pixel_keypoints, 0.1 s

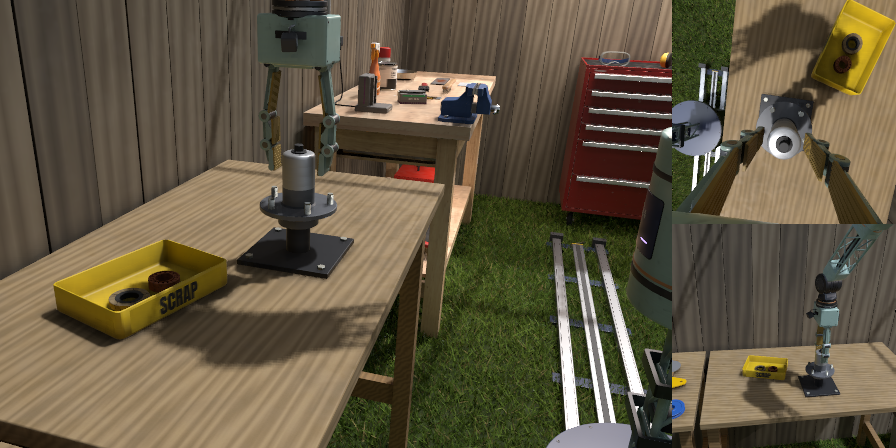R -65 -116 1065, -3 93 36, -96 -13 27, 78. Base. Camera 460, 3 -93 -36

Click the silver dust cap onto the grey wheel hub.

R463276491497386487428376496 B500500500
